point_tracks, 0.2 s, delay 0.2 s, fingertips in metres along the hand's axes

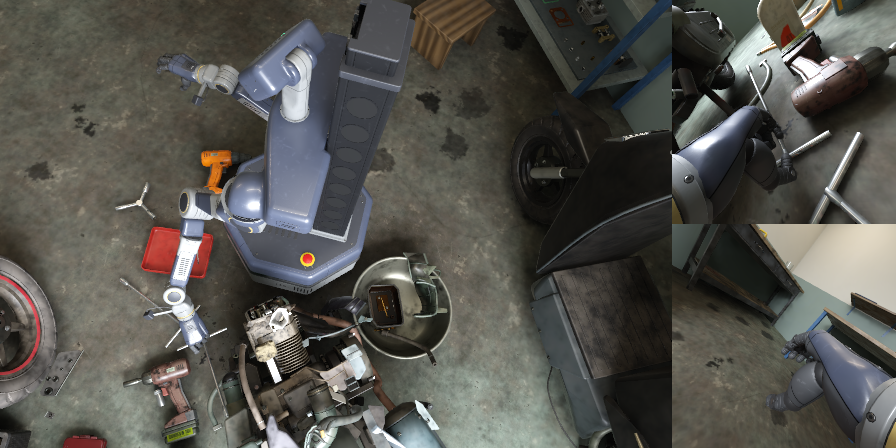R -543 -480 1447, -60 6 80, -68 -56 -47, 70, tips 14 5 125, 21 90 126, 4 90 125, -12 90 121, -27 90 109. L -487 402 1517, -7 45 89, -44 -82 38, 14, tips 17 -27 107, 18 -67 108, 6 -43 74, -10 -40 66, -22 -39 60. Base. Camera 1641, 11 -37 -92
0: (182.5, 65.0, 1.351)
1: (182.2, 87.3, 1.468)
2: (158.8, 67.9, 1.425)
3 thumb: (0.014, 0.005, 0.125)
4 index: (0.021, 0.090, 0.126)
5 middle: (0.004, 0.090, 0.125)
6 ring: (-0.012, 0.090, 0.121)
7 little: (-0.027, 0.090, 0.109)
10: (186.6, 331.0, 1.410)
11: (193.1, 334.4, 1.523)
12: (196.2, 343.3, 1.511)
13 thumb: (0.017, -0.027, 0.107)
14 index: (0.018, -0.067, 0.108)
15 middle: (0.006, -0.043, 0.074)
16 ring: (-0.010, -0.040, 0.066)
17 little: (-0.022, -0.039, 0.060)
base: (0.000, 0.000, 0.000)

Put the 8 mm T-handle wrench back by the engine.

0: (182.5, 65.1, 1.351)
1: (182.2, 87.4, 1.468)
2: (158.8, 67.9, 1.425)
3 thumb: (0.014, 0.004, 0.125)
6 ring: (-0.013, 0.090, 0.121)
7 little: (-0.027, 0.092, 0.109)
10: (186.9, 331.4, 1.412)
11: (193.3, 334.4, 1.526)
12: (196.4, 343.4, 1.514)
15 middle: (0.006, -0.044, 0.074)
17 little: (-0.021, -0.039, 0.059)
